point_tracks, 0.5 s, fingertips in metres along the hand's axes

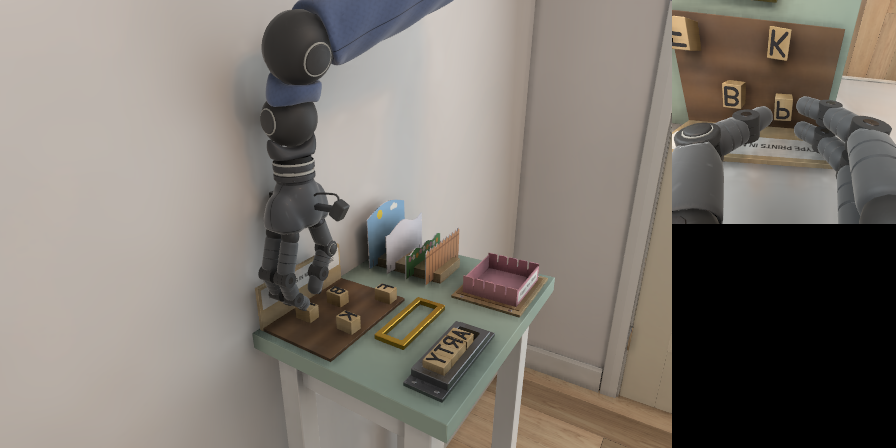R -49 101 739, 6 93 36, -60 32 -74, 25, tips 0 -24 176, 15 23 178, -15 23 178. Camera 409, -5 -93 -36
0: (297.3, 215.7, 0.696)
1: (312.8, 281.8, 0.756)
2: (294.4, 293.8, 0.723)
3 thumb: (0.000, -0.024, 0.176)
4 index: (0.015, 0.023, 0.178)
5 middle: (-0.015, 0.023, 0.178)

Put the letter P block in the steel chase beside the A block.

0: (298.3, 227.7, 0.703)
1: (313.3, 292.5, 0.762)
2: (295.6, 304.4, 0.730)
3 thumb: (0.000, -0.022, 0.176)
4 index: (0.015, 0.021, 0.178)
5 middle: (-0.015, 0.021, 0.178)
